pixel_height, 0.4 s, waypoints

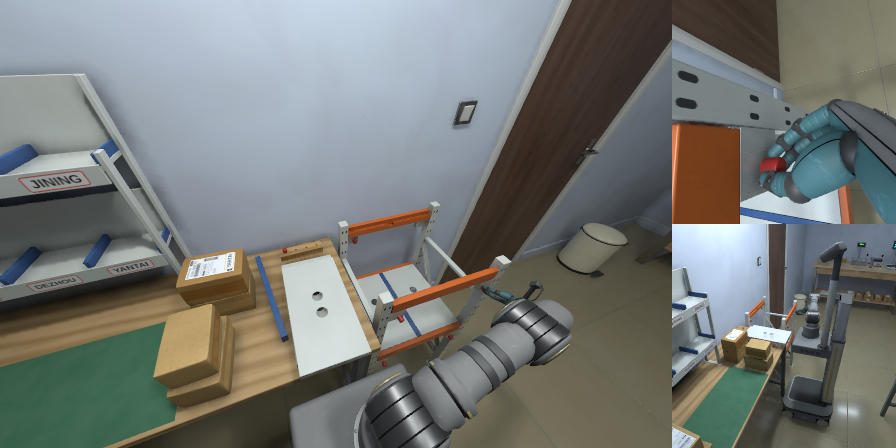R 541 689 480, -56 24 79, 63 74 22, 12, tips 12 25 104, 18 50 105, 4 49 105. Base. Camera 711, 0 63 78, 100 0 0

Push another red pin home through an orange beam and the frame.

R486289021500500500503t500499500i500502500m500501500 B500500500
